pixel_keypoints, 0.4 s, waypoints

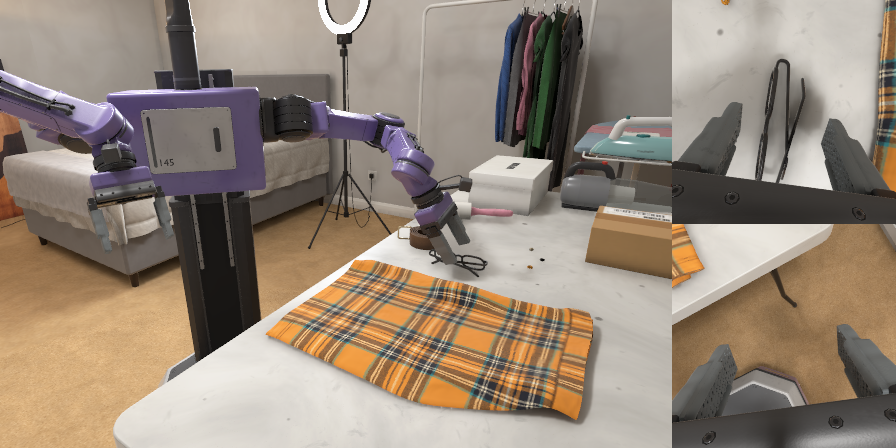R -349 26 754, 32 94 -7, -80 23 -56, 92. L 271 56 962, 50 84 19, -56 48 -68, 73. Camera 444, -2 -94 -34

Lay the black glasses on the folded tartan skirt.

R284426500 L597485512612569511627536510
